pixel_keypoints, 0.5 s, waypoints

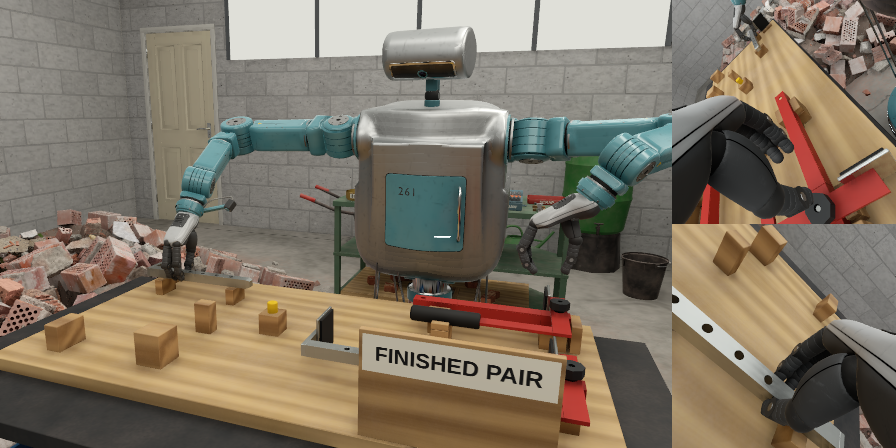R -351 113 1190, 0 98 22, -34 21 -92, 14, tips 15 32 124, 21 61 125, 5 62 125. L 384 75 936, 0 98 22, 97 5 -23, 40, tips 15 -19 125, 21 -75 125, 4 -74 126. Base. Camera 1222, 0 -98 -22

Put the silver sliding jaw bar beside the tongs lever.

R343472493349547487343550498t503524491i499485494m500492497 L704447518712543528684544508t500500500i500500500m500500500 B500500500
